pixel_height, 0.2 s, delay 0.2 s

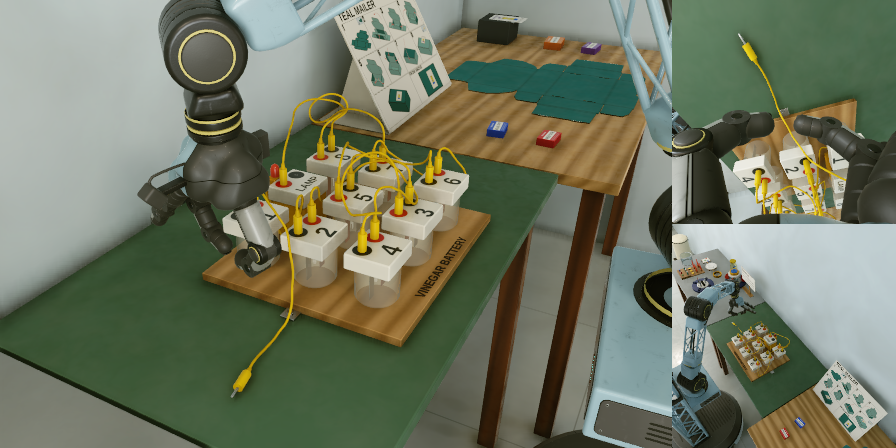R -126 447 703, 3 99 12, -68 -7 73, 19, tips 0 -22 158, 30 125 157, 0 20 160, -30 123 159. Base. Camera 598, 0 50 87, 100 0 0

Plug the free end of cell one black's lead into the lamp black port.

R242334078493447510499t500500500i500500500m500500500r500503497 B500500500
